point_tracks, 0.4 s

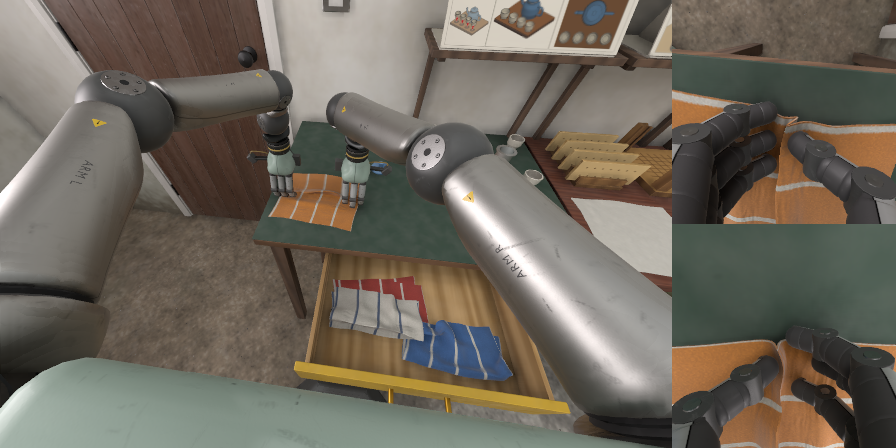R 54 -83 751, -1 64 76, -12 76 -64, 24, tips 0 -13 143, 23 11 146, 0 29 146, -23 12 146. L -153 -110 773, 0 63 78, 12 -77 63, 8, tips 0 12 143, 23 -14 146, 0 -13 146, -23 -12 146. Base. Camera 1332, 0 -62 -78
0: (355.2, 163.8, 0.659)
1: (353.1, 191.3, 0.765)
2: (351.9, 201.1, 0.737)
3: (0.000, -0.013, 0.143)
4: (0.023, 0.011, 0.146)
5: (0.000, 0.029, 0.146)
6: (-0.023, 0.012, 0.146)
10: (280.4, 156.4, 0.679)
11: (288.0, 185.3, 0.781)
12: (285.9, 191.3, 0.764)
13: (0.000, 0.012, 0.143)
14: (0.023, -0.014, 0.146)
15: (0.000, -0.013, 0.146)
16: (-0.023, -0.012, 0.146)
base: (0.000, 0.000, 0.000)

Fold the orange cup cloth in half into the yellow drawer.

0: (355.3, 164.7, 0.663)
1: (353.0, 194.3, 0.762)
2: (352.5, 198.8, 0.749)
3: (0.000, -0.001, 0.138)
4: (0.023, 0.004, 0.144)
5: (0.000, 0.015, 0.144)
6: (-0.023, 0.006, 0.144)
10: (280.4, 157.2, 0.683)
11: (287.7, 186.6, 0.782)
12: (286.2, 190.9, 0.770)
13: (0.000, -0.001, 0.137)
14: (0.023, -0.005, 0.143)
15: (0.000, -0.005, 0.144)
16: (-0.023, -0.004, 0.144)
